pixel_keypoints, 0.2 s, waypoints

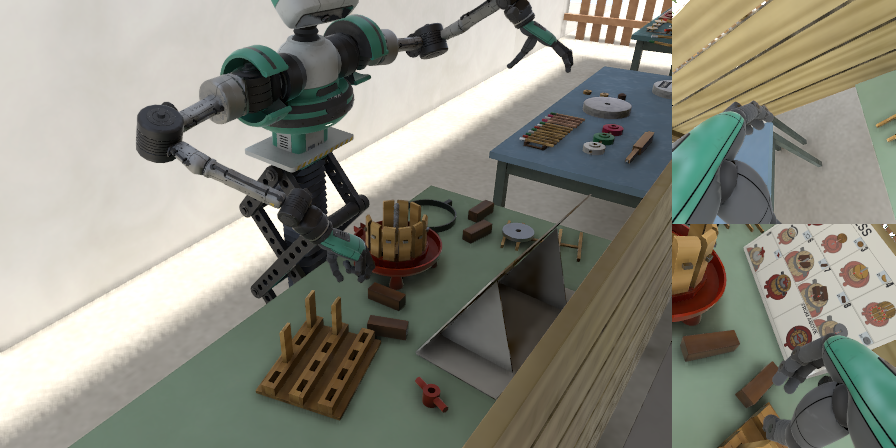R 32 115 1307, 7 85 52, 100 -9 1, 30, tips 15 24 124, 23 69 126, 6 69 126, -10 40 66, -22 39 59. L 574 -435 1655, 3 85 52, -95 -14 28, 96, tips 15 32 111, 21 -125 111, 4 -125 113, -12 -126 108, -30 -122 88. Base. Camera 1695, -3 -86 -52

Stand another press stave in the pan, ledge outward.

R502520490496587493515588486t500500500i499500500m500500500r500500500l500500500 L707205500679268500721272501t500500500i500500500m500500499r500499500l500500500 B501500500
